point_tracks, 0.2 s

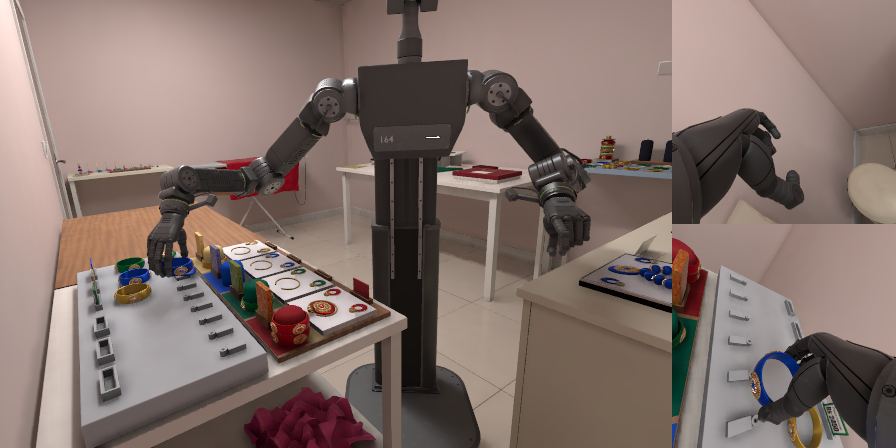R -363 94 851, 5 96 26, -9 27 -96, 69, tips 13 -1 104, 18 81 105, 3 81 105, -11 76 102, -23 77 91. L 398 60 672, -6 99 -10, 28 11 95, 32, tips 13 -9 91, 13 -70 92, 6 -37 62, -8 -34 55, -18 -33 49. Base. Camera 378, -5 -96 -27
0: (166.6, 213.0, 0.819)
1: (184.6, 257.3, 0.894)
2: (164.9, 271.9, 0.808)
3: (0.013, -0.001, 0.104)
4: (0.018, 0.081, 0.105)
5: (0.003, 0.081, 0.105)
6: (-0.011, 0.076, 0.102)
7: (-0.023, 0.077, 0.091)
10: (556.6, 190.4, 0.683)
11: (552.6, 256.5, 0.696)
12: (560.9, 255.8, 0.647)
13: (0.013, -0.009, 0.091)
14: (0.013, -0.070, 0.092)
15: (0.006, -0.037, 0.062)
16: (-0.008, -0.034, 0.055)
17: (-0.018, -0.033, 0.049)
base: (0.000, 0.000, 0.000)

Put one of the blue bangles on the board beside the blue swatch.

0: (191.2, 200.9, 0.871)
1: (206.3, 244.4, 0.939)
2: (191.5, 254.9, 0.868)
3: (0.013, 0.016, 0.105)
4: (0.017, 0.070, 0.106)
5: (0.003, 0.075, 0.105)
6: (-0.010, 0.074, 0.102)
10: (556.7, 190.5, 0.683)
11: (552.7, 256.7, 0.696)
12: (561.1, 256.0, 0.647)
15: (0.006, -0.037, 0.063)
